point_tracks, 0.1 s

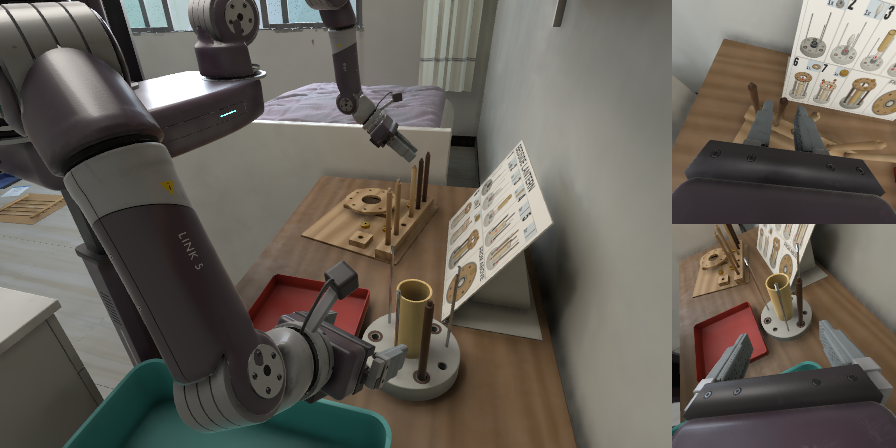R 31 145 478, 49 12 86, 82 27 -50, 94. L 210 -198 1065, 77 63 14, -26 50 -82, 32. Base. Camera 598, -4 -86 -52
0: (307.1, 354.8, 0.374)
1: (323.5, 319.7, 0.506)
2: (400.8, 358.4, 0.449)
10: (377.6, 124.2, 1.048)
11: (408.8, 155.8, 1.044)
12: (410.5, 149.3, 1.086)
base: (0.000, 0.000, 0.000)

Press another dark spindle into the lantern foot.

0: (307.1, 355.3, 0.374)
1: (323.5, 320.0, 0.506)
2: (400.8, 358.7, 0.449)
10: (379.5, 126.7, 1.054)
11: (410.5, 158.1, 1.051)
12: (412.1, 151.5, 1.093)
